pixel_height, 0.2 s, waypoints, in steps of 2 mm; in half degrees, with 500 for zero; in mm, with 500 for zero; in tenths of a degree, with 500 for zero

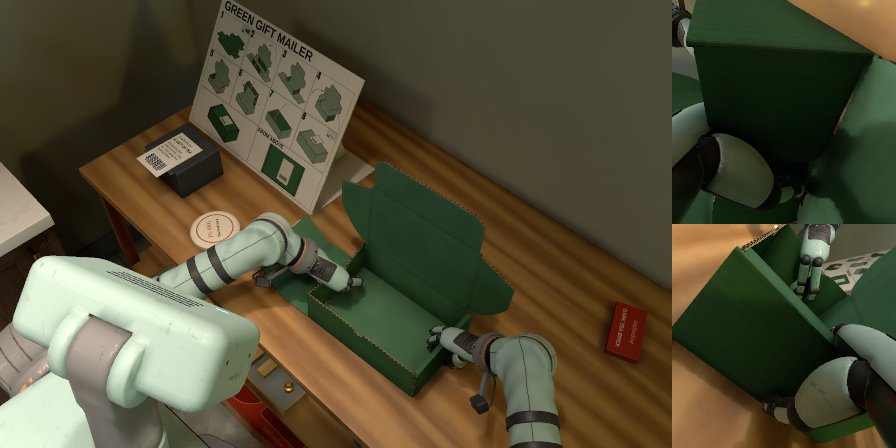R 173 1028 569, -11 98 14, -62 -18 76, 16, tips 12 35 103, 18 61 105, 3 65 105. L 11 1028 733, 39 81 45, -79 5 61, 0, tips 10 -31 104, 17 -40 105, 2 -41 104. Base. Camera 1865, -1 76 65, 100 1 0

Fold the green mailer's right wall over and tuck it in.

R443363412497500499484t503516492i500492499m500496498 L348284414499500501500t506471486i499518490m502507496 B500500500
